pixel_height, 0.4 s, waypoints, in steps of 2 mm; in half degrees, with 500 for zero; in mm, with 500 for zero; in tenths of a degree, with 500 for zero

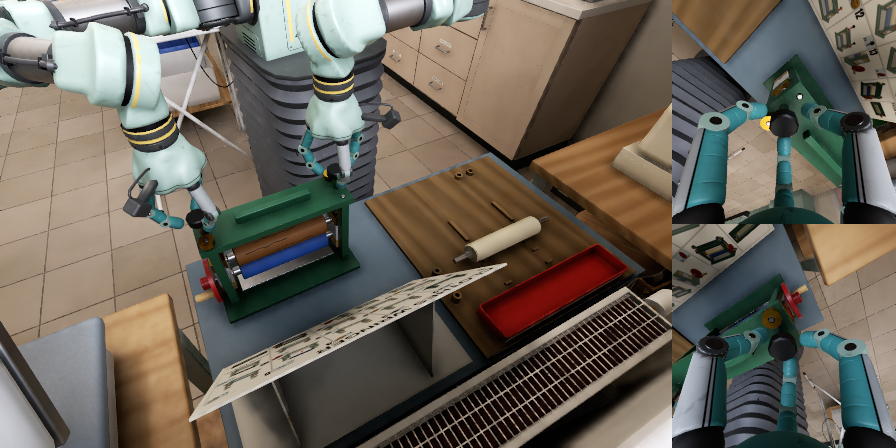R -234 399 370, 1 100 1, -83 0 56, 36, tips 0 -28 146, 21 17 145, -15 18 143. L -8 401 481, 0 100 0, 29 0 -96, 45, tips 0 31 147, 26 -15 146, -26 -15 146. Base. Camera 1369, -2 75 66, 100 2 0

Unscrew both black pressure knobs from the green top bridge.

R195216485500624501499t500500500i499500500m500497500 L335169484500623500500t500500500i500500499m500500500 B500500500
